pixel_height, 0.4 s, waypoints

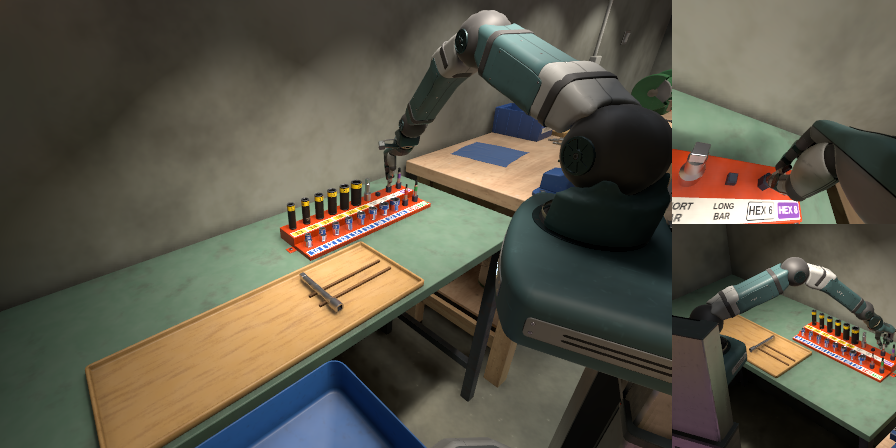R 168 466 1137, -6 100 -1, -15 0 99, 1, tips 16 36 124, 16 58 125, 7 45 62. Base. Camera 554, -1 49 87, 100 3 0

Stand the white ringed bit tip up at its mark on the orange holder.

R388177087500500500520t500486500i499514500m500499504 B500500500
